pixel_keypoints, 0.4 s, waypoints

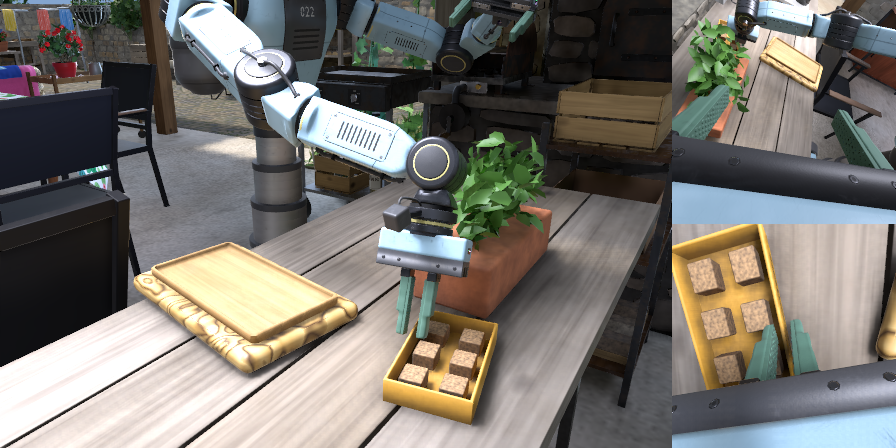R 99 132 693, -16 99 -2, -91 -14 39, 16. L 276 -370 1006, -57 69 -45, -81 -39 44, 110. Camera 409, -1 -93 -36

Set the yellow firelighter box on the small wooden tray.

R589514500583653504567648496 L672158500
